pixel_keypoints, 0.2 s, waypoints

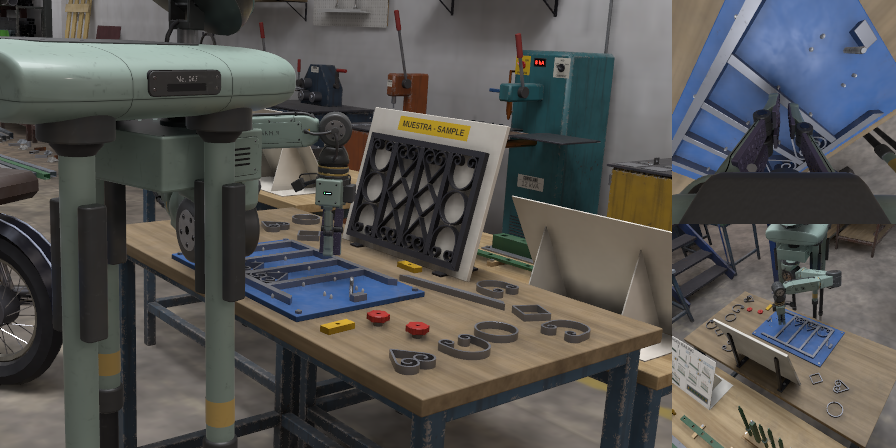R -14 48 1774, -5 98 20, -21 19 -96, 10. Base. Camera 1359, 4 -98 -22

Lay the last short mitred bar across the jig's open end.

R525451499524533499520537500
